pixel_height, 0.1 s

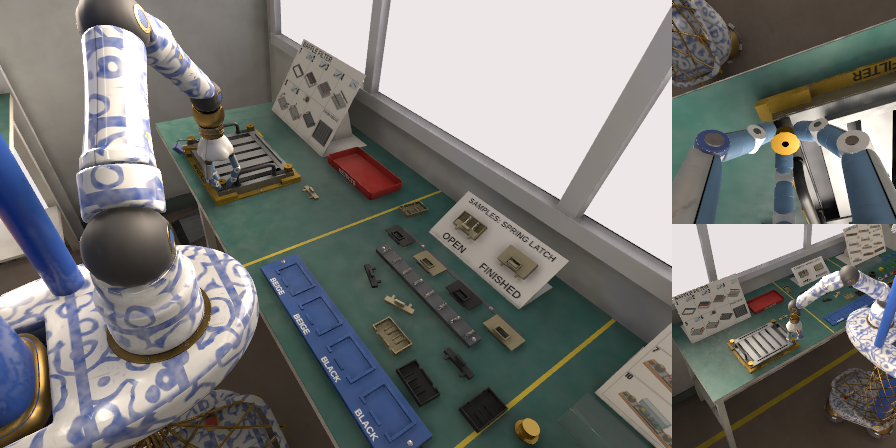R -288 622 874, 0 100 1, 28 -1 96, 20, tips 0 -17 146, 16 9 146, -16 9 146. Base. Camera 677, 4 66 75, 100 -6 0

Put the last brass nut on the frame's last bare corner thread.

R220182051500500500485t500511495i485493493m516491491 B500500500
